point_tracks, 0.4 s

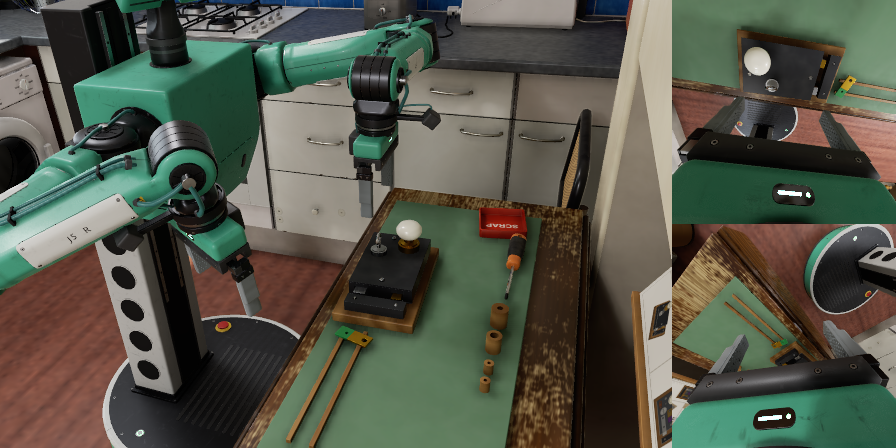R -150 81 849, 12 74 66, -68 -42 60, 110. L 73 -53 1099, 5 86 51, -35 49 -80, 110. Base. Camera 1469, -5 -86 -51
0: (201.9, 216.6, 0.769)
1: (253.6, 306.6, 0.810)
2: (198.7, 260.6, 0.888)
10: (375.5, 129.5, 1.038)
11: (365.2, 210.8, 1.048)
12: (386.8, 177.0, 1.151)
base: (0.000, 0.000, 0.000)

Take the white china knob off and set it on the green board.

0: (214.9, 202.5, 0.776)
1: (270.5, 289.1, 0.819)
2: (199.7, 257.4, 0.882)
10: (375.4, 129.5, 1.038)
11: (365.1, 210.8, 1.047)
12: (386.7, 177.1, 1.151)
